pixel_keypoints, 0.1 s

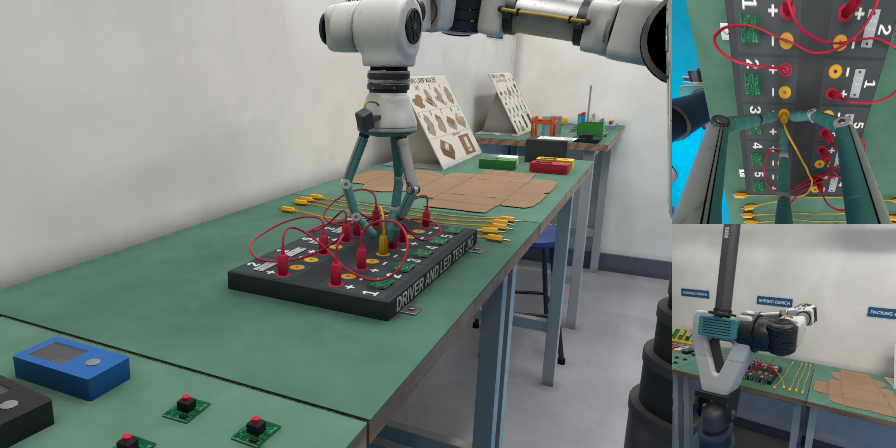R 71 11 934, -1 97 24, -56 -21 80, 20, tips 0 -17 199, 14 8 199, -14 8 199. Base. Camera 1102, 1 -97 -25

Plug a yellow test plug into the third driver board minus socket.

R549355497559480495540472499t500499500i502501501m498502501 B500500500
